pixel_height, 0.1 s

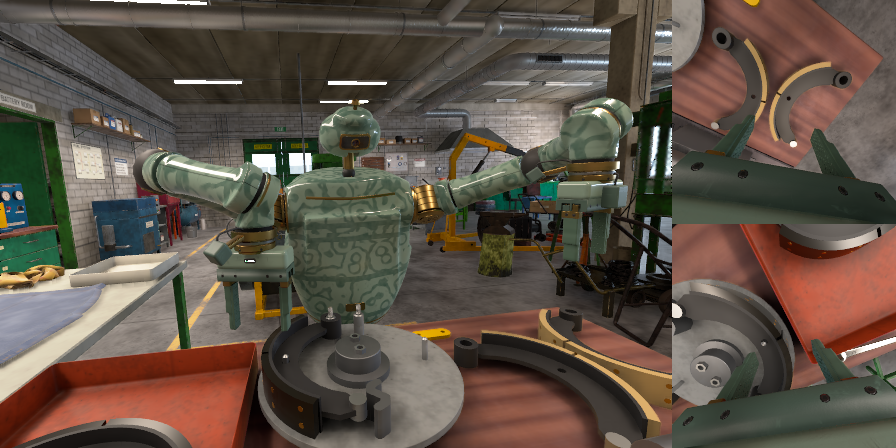R -133 218 473, -1 100 0, -99 -1 12, 74. L 433 137 530, 0 100 1, 90 0 44, 78. Base. Camera 358, -1 14 99, 100 4 0

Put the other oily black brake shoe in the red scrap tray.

R277332109501485499500 L584249221 B500500500
